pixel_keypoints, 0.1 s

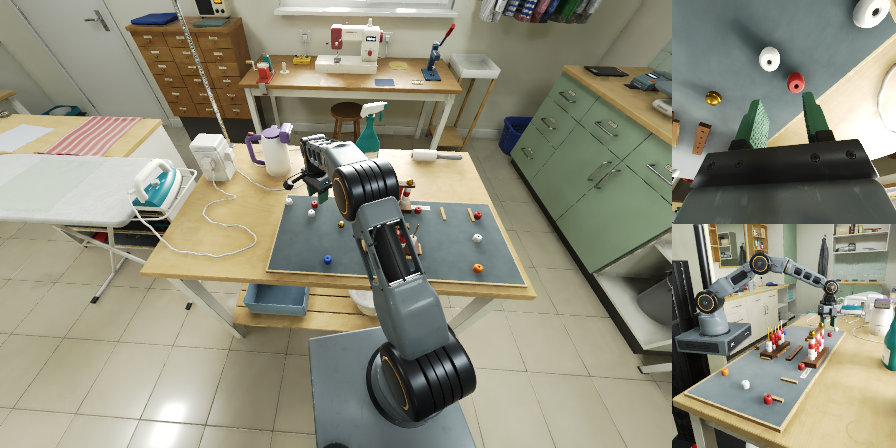R -63 -102 849, 0 64 77, -69 -56 47, 44. Base. Camera 672, 0 -63 -77

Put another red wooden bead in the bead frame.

R476419526484465525472452523 B500500500
